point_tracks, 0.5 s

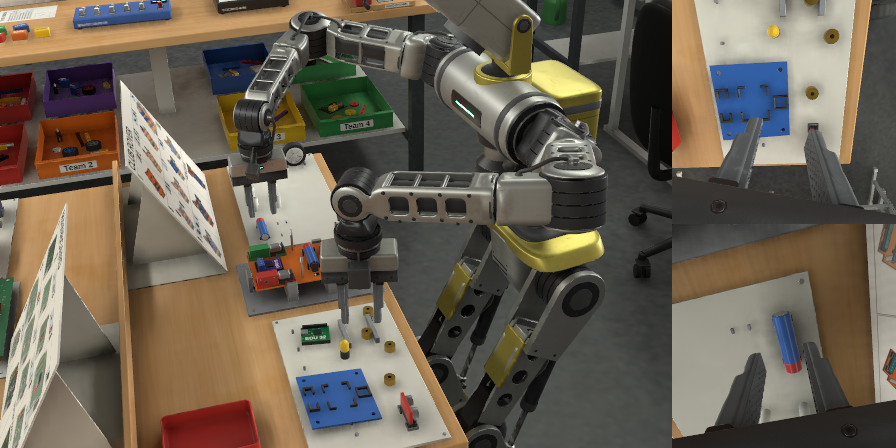R -152 -31 1755, 5 85 52, -97 16 -18, 34. L 38 136 1296, 5 85 53, 100 -3 -4, 38. Base. Camera 948, -5 -85 -53
0: (255.6, 155.7, 1.692)
1: (274.1, 205.8, 1.759)
2: (248.3, 209.9, 1.750)
10: (357.7, 246.5, 1.233)
11: (379.4, 312.0, 1.295)
12: (341.3, 313.0, 1.297)
base: (0.000, 0.000, 0.000)

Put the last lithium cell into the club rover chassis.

0: (255.1, 162.9, 1.705)
1: (273.4, 212.3, 1.773)
2: (247.8, 216.6, 1.763)
10: (357.7, 246.7, 1.233)
11: (379.5, 312.3, 1.295)
12: (341.3, 313.2, 1.297)
